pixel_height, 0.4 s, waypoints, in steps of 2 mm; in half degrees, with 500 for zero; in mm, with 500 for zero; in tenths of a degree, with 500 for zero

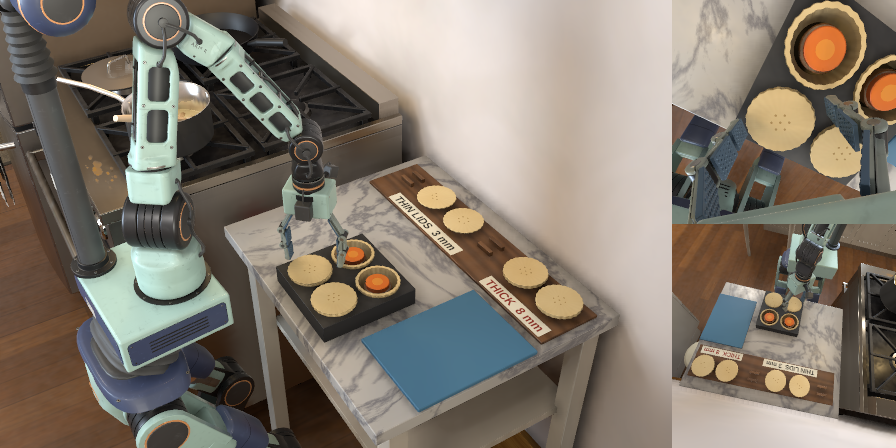R -89 1062 1254, 1 100 0, 96 -1 -28, 101. Base. Camera 1941, -3 62 79, 100 4 0

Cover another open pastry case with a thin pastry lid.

R366220439500500500500 B500500500
